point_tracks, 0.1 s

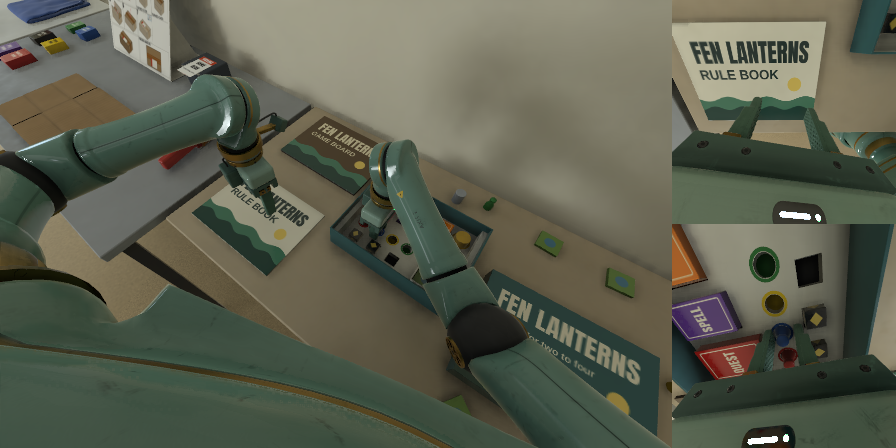R 100 12 624, 0 54 84, -61 67 -43, 28. L -155 -54 547, 0 53 85, 62 66 -42, 60. Base. Camera 565, 0 -53 -85
0: (385.4, 196.2, 0.523)
1: (382.6, 221.2, 0.634)
2: (371.8, 234.8, 0.613)
10: (243.6, 153.6, 0.445)
11: (270.6, 209.5, 0.530)
12: (251.3, 185.6, 0.563)
base: (0.000, 0.000, 0.000)

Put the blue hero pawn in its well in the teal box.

0: (385.5, 195.5, 0.522)
1: (383.4, 219.7, 0.634)
2: (371.0, 235.3, 0.611)
10: (243.7, 153.6, 0.445)
11: (270.8, 209.5, 0.530)
12: (251.4, 185.6, 0.563)
base: (0.000, 0.000, 0.001)
